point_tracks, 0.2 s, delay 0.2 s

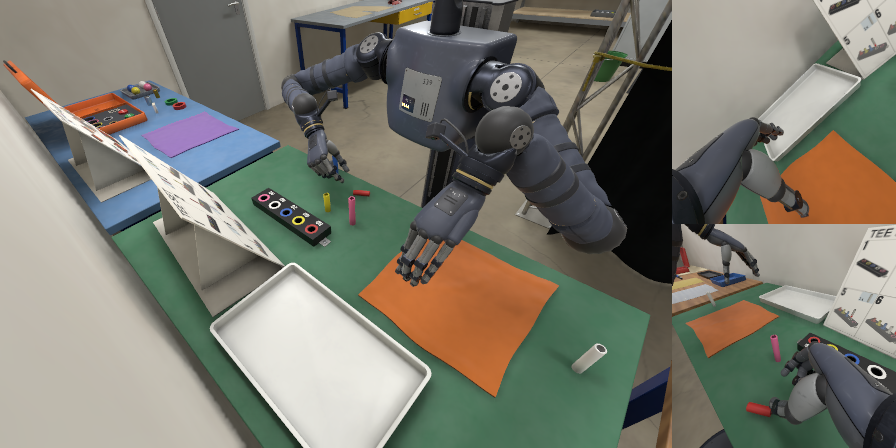R 20 -144 870, 67 65 37, -29 69 -66, 22, tips 15 21 124, 15 72 126, 6 43 75, -10 40 66, -21 39 60. L 159 51 536, 6 73 69, 80 -45 40, 96, tips 15 12 123, 21 -106 124, 4 -106 125, -13 -107 122, -28 -104 102. Base. Camera 1401, -6 -73 -68
0: (312.7, 141.1, 0.825)
1: (343.8, 168.4, 0.883)
2: (339.8, 176.8, 0.856)
3: (0.015, 0.021, 0.124)
4: (0.015, 0.072, 0.126)
5: (0.006, 0.043, 0.075)
6: (-0.010, 0.040, 0.066)
7: (-0.021, 0.039, 0.060)
10: (436.7, 199.0, 0.454)
11: (446.8, 236.7, 0.560)
12: (402.0, 269.1, 0.513)
13: (0.015, 0.012, 0.123)
14: (0.021, -0.106, 0.124)
15: (0.004, -0.106, 0.125)
16: (-0.013, -0.107, 0.122)
17: (-0.028, -0.104, 0.102)
base: (0.000, 0.000, 0.000)

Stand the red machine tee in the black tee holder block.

0: (324.7, 151.1, 0.860)
1: (356.0, 174.5, 0.916)
2: (353.4, 182.7, 0.886)
3: (0.015, 0.021, 0.125)
4: (0.015, 0.071, 0.125)
5: (0.006, 0.044, 0.074)
6: (-0.011, 0.040, 0.066)
10: (436.7, 199.0, 0.454)
11: (446.8, 236.8, 0.559)
12: (402.0, 269.1, 0.513)
